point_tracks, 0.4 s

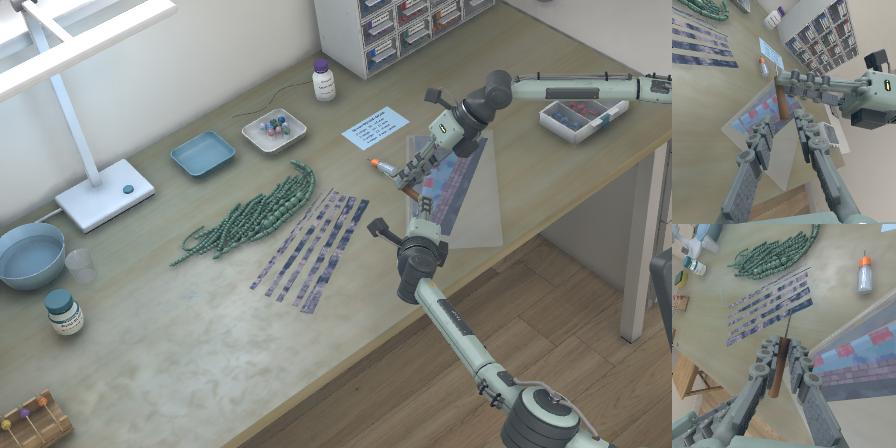R 131 -82 1888, -61 61 51, 66 3 75, 13. L 151 -21 1819, 10 -44 89, 28 -85 -45, 28. Camera 1390, -13 -70 -70
0: (449.6, 135.9, 1.827)
1: (400.8, 177.9, 1.876)
2: (411.7, 179.1, 1.901)
10: (418.1, 242.2, 1.712)
11: (424.6, 199.7, 1.809)
12: (415.9, 222.9, 1.830)

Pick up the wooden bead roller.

0: (458.0, 145.2, 1.797)
1: (409.0, 187.3, 1.847)
2: (415.5, 188.4, 1.862)
10: (418.1, 242.2, 1.712)
11: (424.5, 199.7, 1.808)
12: (415.9, 222.9, 1.830)
